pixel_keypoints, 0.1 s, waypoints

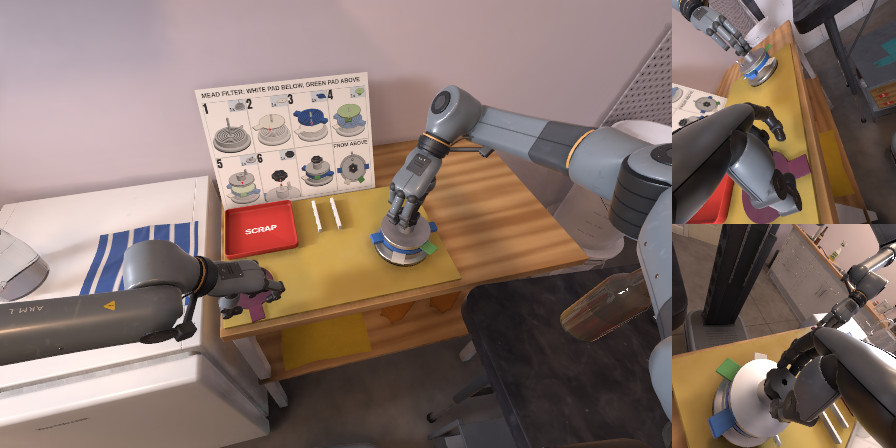R 159 -22 680, 0 65 76, -70 55 -46, 39, tips 13 19 123, 26 75 125, 6 74 124, -13 40 62. L -161 158 619, -1 64 77, -85 40 -34, 27, tips 17 -16 108, 27 -76 109, 6 -44 75, -13 -40 67. Base. Head -5 50. Camera 627, 0 -64 -77

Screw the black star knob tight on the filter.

R584420498580478489564490507t507526494i499487498m500487497r500500499 L405571499406629497430609501t500499500i500500500m500500500r500500499 B500500500 E501495
